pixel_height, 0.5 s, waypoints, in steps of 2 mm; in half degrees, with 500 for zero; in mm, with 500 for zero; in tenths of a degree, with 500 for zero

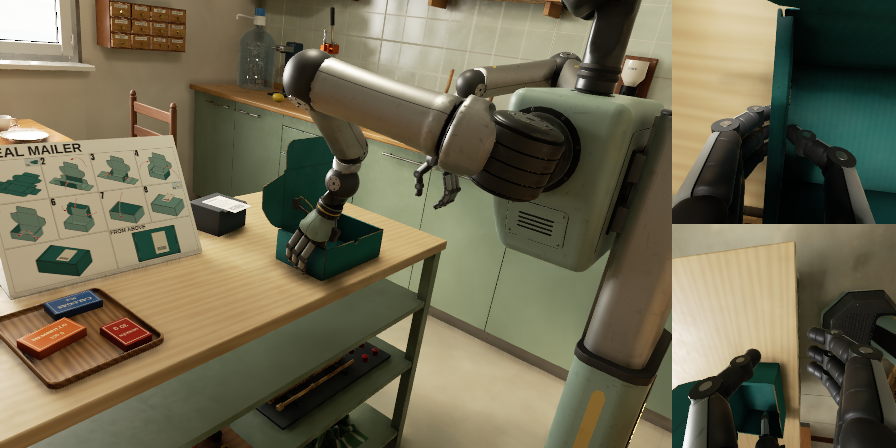R 309 395 1343, -11 99 10, 75 15 -64, 54, tips 0 -37 145, 23 35 147, 0 35 147, -23 35 147. L -17 536 1138, -30 94 13, 63 9 78, 5, tips 0 10 143, 23 -13 147, 0 -13 147, -23 -12 146. Base. Camera 1380, 4 35 93, 99 -12 0

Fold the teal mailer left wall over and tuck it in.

R430196492500500500501t500500500i500500500m500500500r500500500 L301261422500500500496t500488494i500507498m500506498r500506498 B502651500
